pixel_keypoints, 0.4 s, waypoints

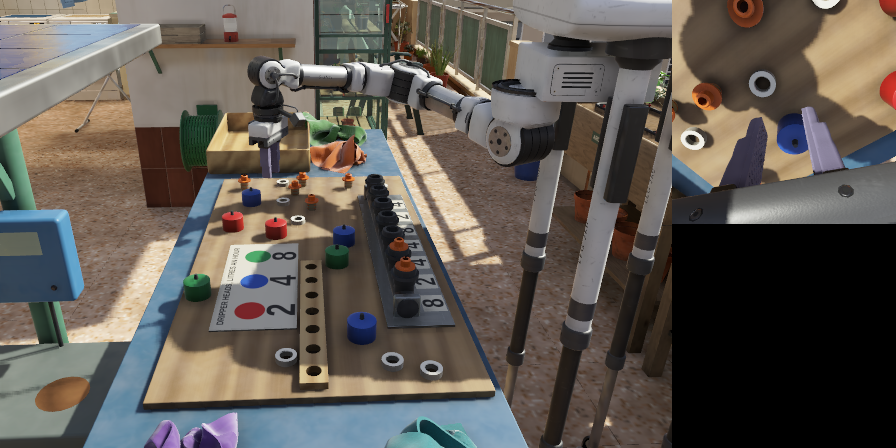R -152 -126 1322, 0 91 42, -34 40 -85, 33. Base. Camera 548, 0 -91 -42

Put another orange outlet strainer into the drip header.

R405343583413408579402417582
